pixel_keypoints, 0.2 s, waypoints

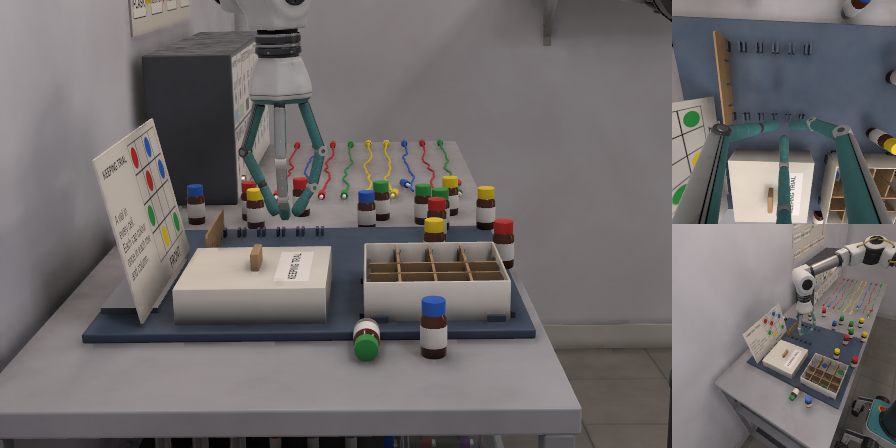R -68 -21 1360, 3 97 24, 87 9 -49, 19, tips 0 -16 199, 14 8 200, -13 8 200. Base. Camera 403, -2 -97 -25

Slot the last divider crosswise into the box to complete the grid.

R401336539392462534419463544t500500500i500500500m501500500
